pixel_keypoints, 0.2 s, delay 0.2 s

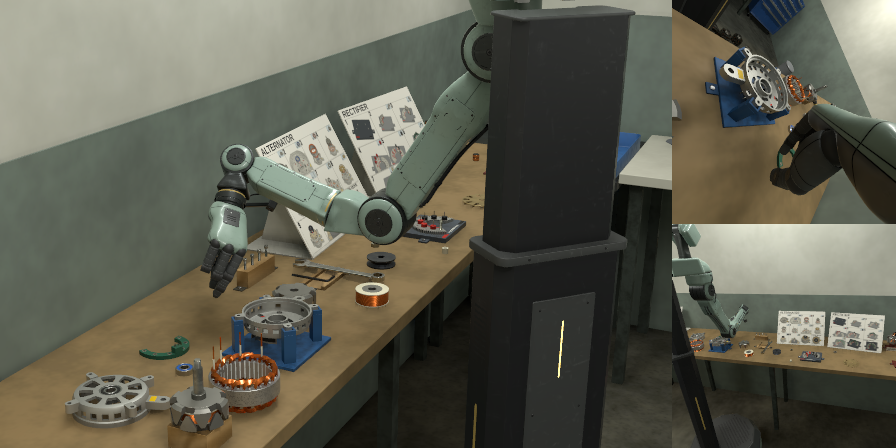R -244 125 2118, -36 91 20, 22 29 -93, 14, tips 19 32 149, 21 79 150, 8 53 89, -13 49 80. Base. Camera 884, 0 -95 -32

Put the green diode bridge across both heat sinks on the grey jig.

R386528485362607476368614480t500501500i500500500m500500500r500500500 B500500500
